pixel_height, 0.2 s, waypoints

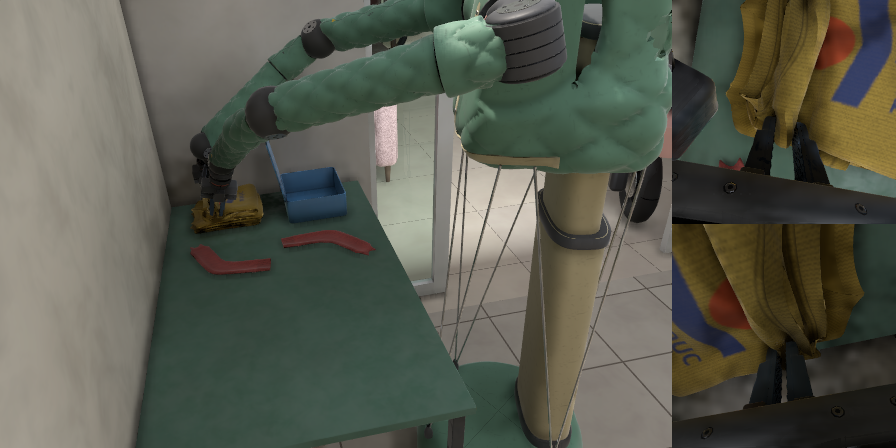R -485 851 1731, -5 95 30, -98 0 -18, 7. L -453 852 1591, -29 94 19, 94 25 21, 19. Base. Camera 923, -3 50 86, 100 7 0

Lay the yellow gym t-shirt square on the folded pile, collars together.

R214192069501500499515 L215211069501501494503 B500500500
